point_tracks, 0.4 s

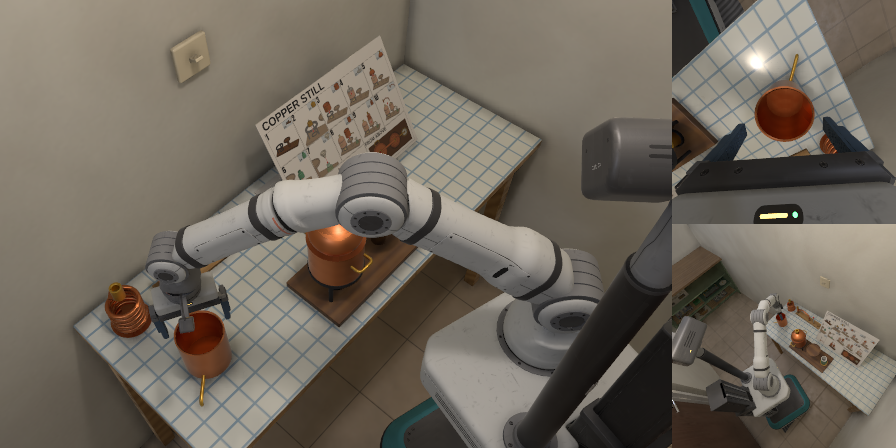R -270 188 1244, 1 60 80, -94 28 -20, 110. Base. Camera 1258, 0 -60 -80
0: (182.4, 288.5, 1.148)
1: (227.7, 310.4, 1.257)
2: (161.3, 331.3, 1.231)
base: (0.000, 0.000, 0.000)

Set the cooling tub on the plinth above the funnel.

0: (184.1, 294.7, 1.160)
1: (228.7, 316.1, 1.269)
2: (162.9, 336.7, 1.243)
